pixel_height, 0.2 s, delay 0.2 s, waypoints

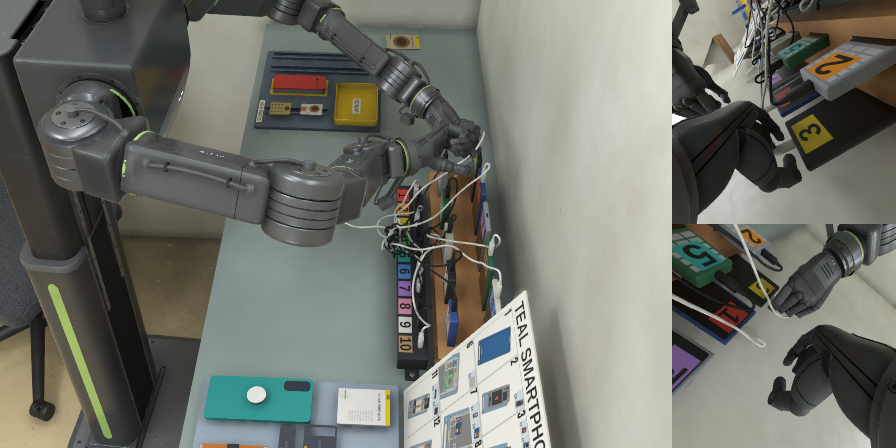R 241 875 1023, 96 14 -23, 23 0 97, 9, tips 14 24 90, 15 55 91, 5 36 63, -8 34 56, -18 33 50. L 274 939 1144, 96 27 -11, 12 -1 99, 11, tips 15 -23 91, 14 -56 91, 6 -36 62, -8 -34 54, -18 -33 49. Base. Camera 1109, 0 71 71, 100 0 0

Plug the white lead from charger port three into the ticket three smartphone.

R476160233500501500501t500500501i499501501m500500500r500500499l501500499 L484137185499494499499t500499500i500500500m500500499r500500502l500500500 B500500500
